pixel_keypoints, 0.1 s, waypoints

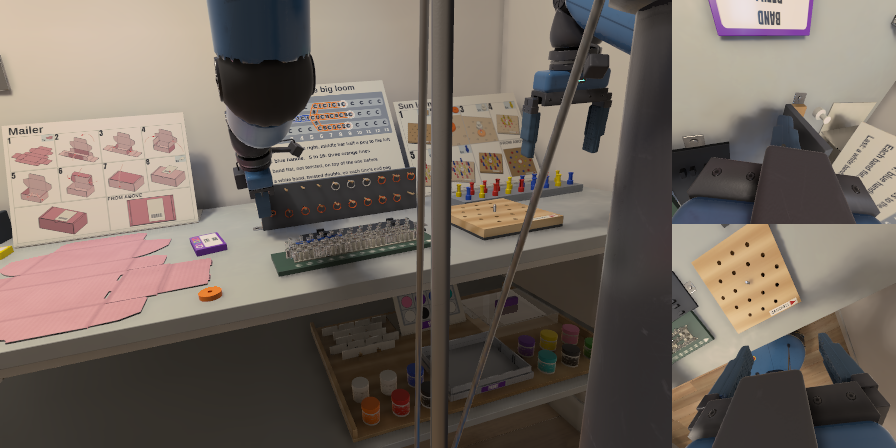R 380 -131 639, 9 91 42, 100 -7 -4, 94. L -159 -29 833, 1 74 67, -29 -64 71, 0. Base. Camera 250, -8 -96 -28

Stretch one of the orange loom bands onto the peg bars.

R734271499688388499756380499 L422410478429479473431486472 B500500500
